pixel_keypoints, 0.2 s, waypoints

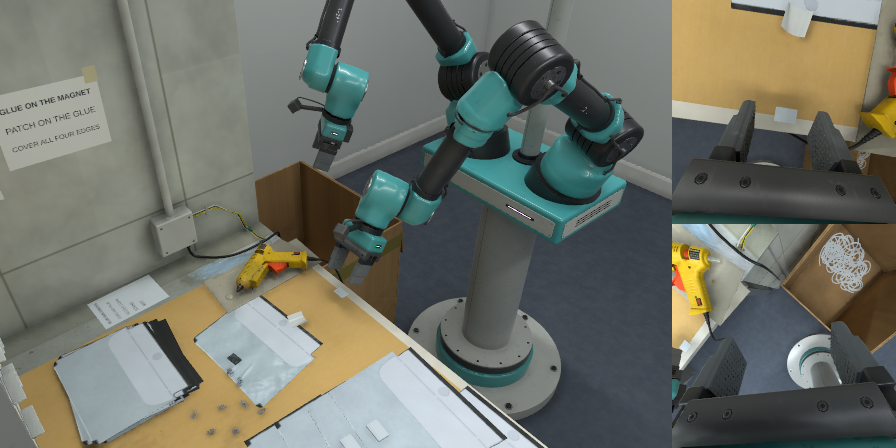R -35 -169 1395, -34 77 54, -5 -59 80, 88. L 22 102 1246, -42 88 21, -64 -45 62, 56. Camera 890, -1 -80 -60

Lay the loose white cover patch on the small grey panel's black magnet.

R501331500485412500484379500 L530501505497562502517585507
